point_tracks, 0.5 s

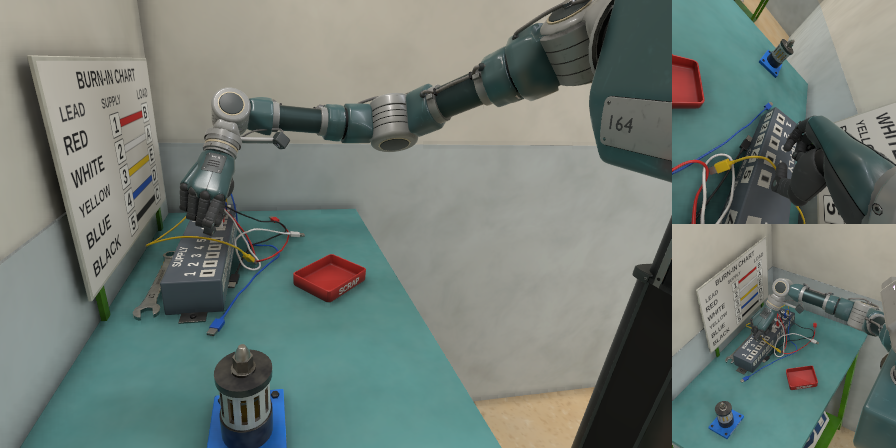R -221 13 681, -22 91 36, 2 37 -93, 9, tips 17 30 107, 18 64 108, 6 43 75, -10 40 66, -21 39 59. Base. Camera 1194, 4 -92 -39
0: (218.8, 165.7, 0.638)
1: (213.7, 227.1, 0.695)
2: (209.2, 233.4, 0.668)
3: (0.017, 0.030, 0.107)
4: (0.018, 0.064, 0.108)
5: (0.006, 0.043, 0.075)
6: (-0.010, 0.040, 0.066)
7: (-0.021, 0.039, 0.059)
base: (0.000, 0.000, 0.000)

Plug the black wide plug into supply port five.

0: (224.7, 173.4, 0.648)
1: (218.9, 233.9, 0.702)
2: (215.4, 239.2, 0.680)
3: (0.017, 0.034, 0.105)
4: (0.018, 0.061, 0.106)
5: (0.006, 0.043, 0.073)
6: (-0.010, 0.041, 0.065)
